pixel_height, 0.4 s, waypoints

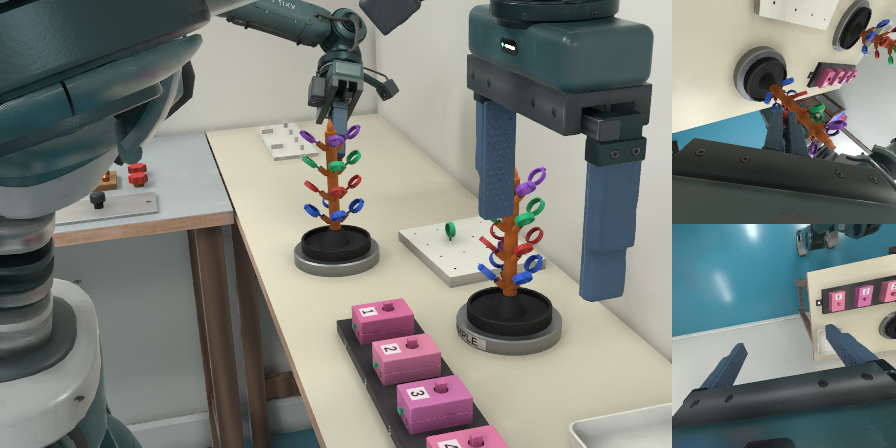R 108 191 452, 0 100 0, -27 0 96, 110. L -17 371 1214, -7 69 -72, 27 -68 -68, 6. Base. Camera 515, -2 37 93, 100 5 0

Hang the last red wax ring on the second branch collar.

L325156138494510491494 B500500500
